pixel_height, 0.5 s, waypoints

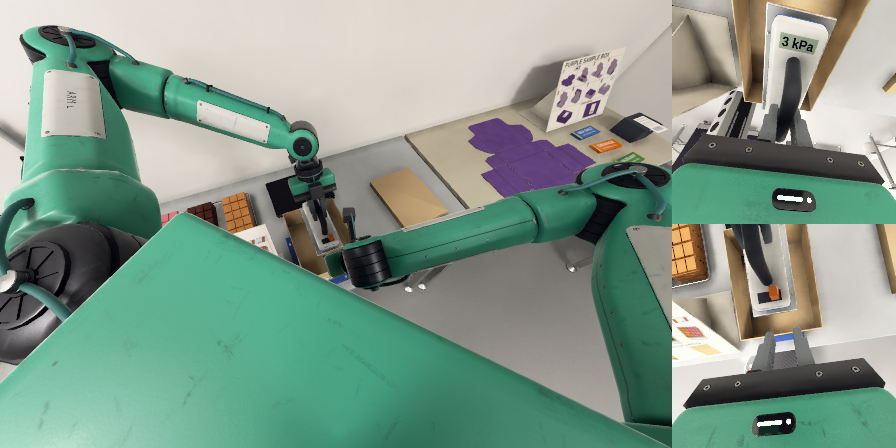R 15 543 238, -18 88 44, 93 0 38, 26. L -47 523 354, 14 94 -32, 93 0 38, 18. Base. Camera 742, 0 85 52, 100 0 0

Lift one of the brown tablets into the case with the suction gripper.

R333259205500500501500 L293191219500500500482 B500500500
